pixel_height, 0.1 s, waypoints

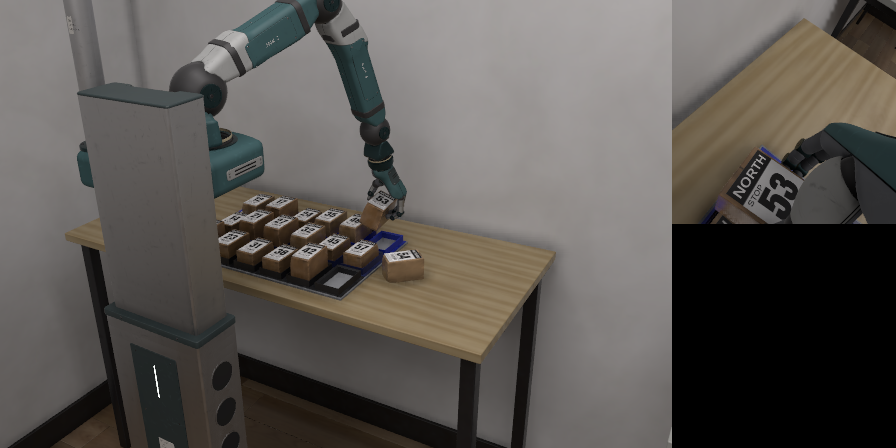R 100 727 1755, -36 82 44, 75 54 -38, 52, tips 15 11 124, 21 77 125, 4 79 125. Base. Camera 851, -1 40 91, 100 3 0

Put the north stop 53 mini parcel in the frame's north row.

R387218092500509501486t501516498i500487498m500495499 B500500500
